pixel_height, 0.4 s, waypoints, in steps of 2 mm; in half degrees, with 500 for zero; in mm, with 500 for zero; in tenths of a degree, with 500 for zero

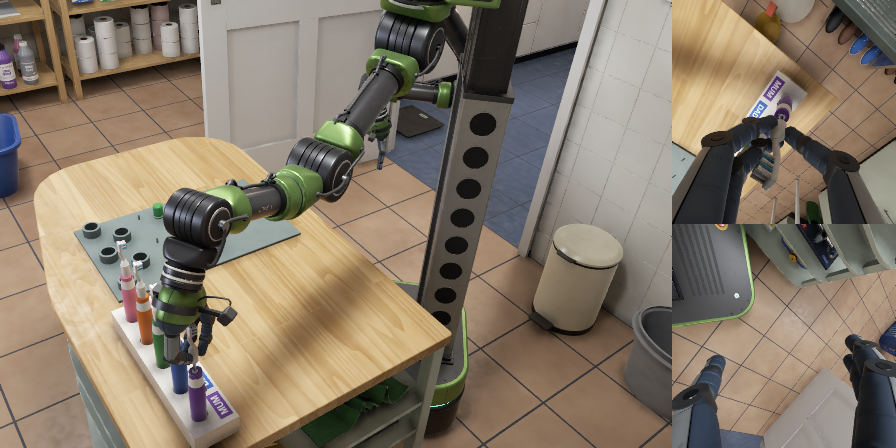R 141 1046 1794, -36 93 4, -92 -37 11, 126, tips 0 -75 146, 12 74 147, -12 74 147. L -178 786 710, 3 100 8, -37 9 -93, 1, tips 0 7 145, 12 -15 147, -12 -7 146. Base. Camera 1806, 4 59 81, 100 -6 0

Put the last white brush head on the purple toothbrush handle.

R358155380i500500500m500500500 L190357504497500502499t500492496i500510496m500504498 B500500500
